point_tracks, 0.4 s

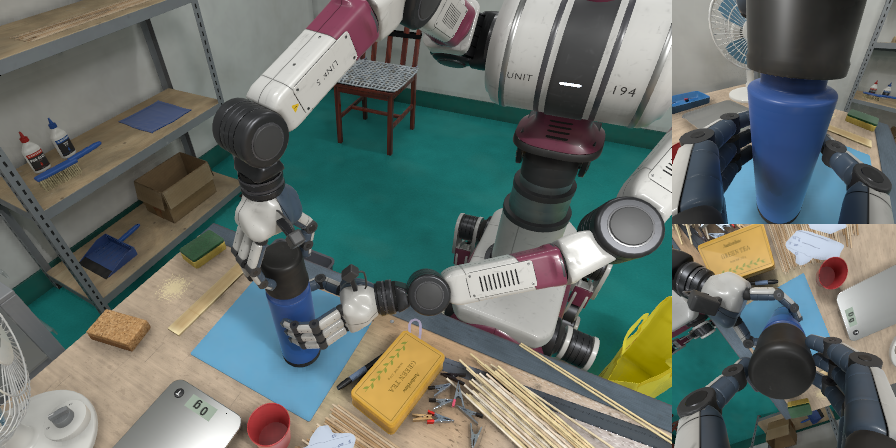R -88 61 682, 7 74 66, -80 44 -40, 67, tips 0 -45 145, 23 33 146, 0 40 146, -23 33 146. L -71 155 763, -97 17 14, -1 -66 75, 68, tips 0 46 145, 23 -39 147, 0 -40 146, -23 -39 146. Camera 749, -7 -75 -66
0: (266.3, 202.9, 0.603)
1: (302.7, 248.8, 0.700)
2: (256.0, 274.8, 0.665)
3: (0.000, -0.045, 0.145)
4: (0.023, 0.033, 0.146)
5: (0.000, 0.040, 0.146)
6: (-0.023, 0.033, 0.146)
10: (361.2, 300.2, 0.746)
11: (296.4, 290.9, 0.796)
12: (293.4, 331.2, 0.730)
13: (0.000, 0.046, 0.145)
14: (0.023, -0.039, 0.147)
15: (0.000, -0.040, 0.146)
16: (-0.023, -0.039, 0.146)

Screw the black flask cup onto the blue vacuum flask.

0: (267.1, 207.0, 0.608)
1: (300.7, 256.2, 0.698)
2: (259.4, 273.6, 0.676)
3: (0.000, -0.019, 0.140)
4: (0.023, 0.019, 0.143)
5: (0.000, 0.026, 0.144)
6: (-0.023, 0.018, 0.144)
10: (361.2, 300.2, 0.746)
11: (296.1, 294.0, 0.790)
12: (293.6, 327.5, 0.736)
13: (0.000, 0.020, 0.141)
14: (0.023, -0.024, 0.145)
15: (0.000, -0.025, 0.144)
16: (-0.023, -0.025, 0.144)
